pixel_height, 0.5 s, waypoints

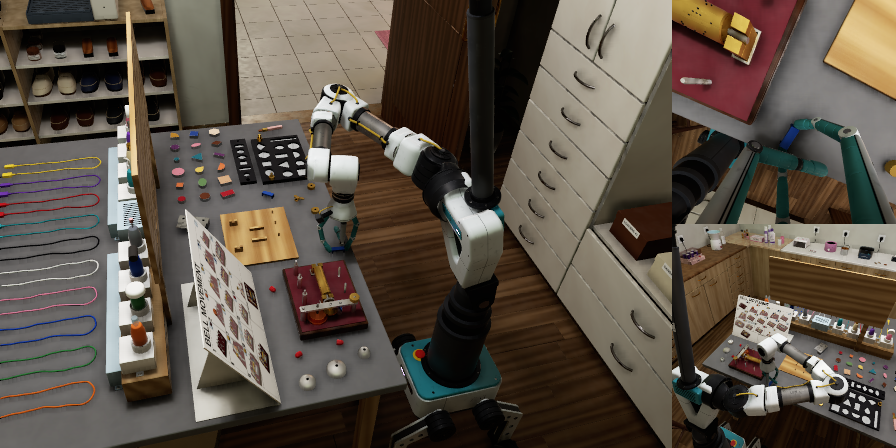R 77 1215 1232, 0 100 0, -18 0 98, 57, tips 0 53 154, 23 11 200, -23 10 200. Base. Camera 1228, 4 67 74, 100 -6 0

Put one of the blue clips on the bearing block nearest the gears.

R339247053500500500485t500500500i490499498m511499498 B500500500
